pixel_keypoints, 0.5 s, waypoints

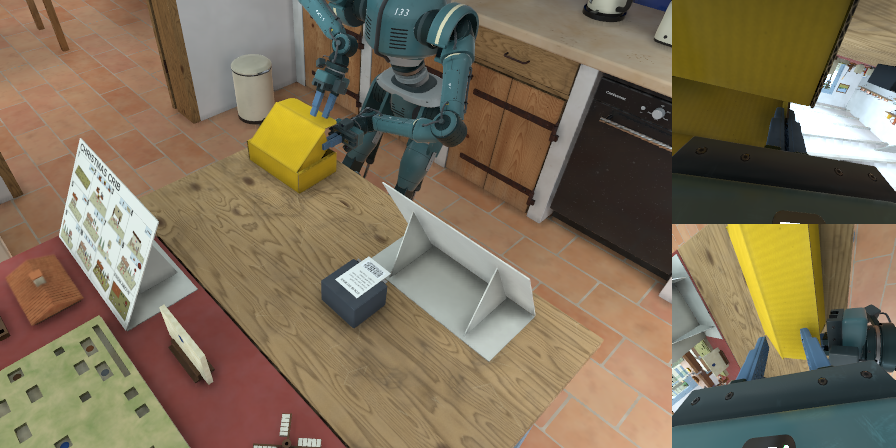R -48 -337 1542, -36 87 34, 62 -5 78, 45. L -36 -241 1551, -70 47 -54, 72 50 -49, 2. Base. Camera 1816, 0 -72 -69

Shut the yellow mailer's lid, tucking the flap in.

R497276500477332502489335498 L514360501493387497483379504 B500500500
